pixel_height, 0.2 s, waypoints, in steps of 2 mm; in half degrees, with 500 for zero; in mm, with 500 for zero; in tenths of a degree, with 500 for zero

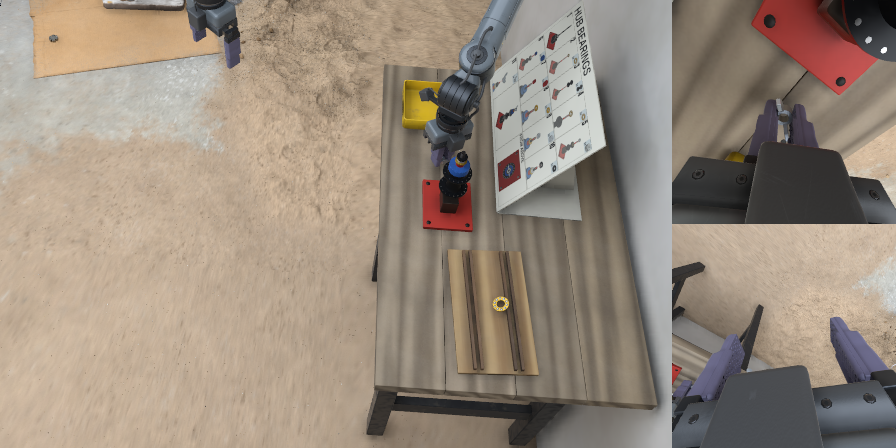R -197 1056 1096, 0 100 0, -72 0 70, 94. L 302 1299 1017, 0 100 0, -92 0 -39, 17. Base. Camera 2153, 4 84 54, 100 -5 0

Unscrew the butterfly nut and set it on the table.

R215046548 L439161419500503500483 B500500500
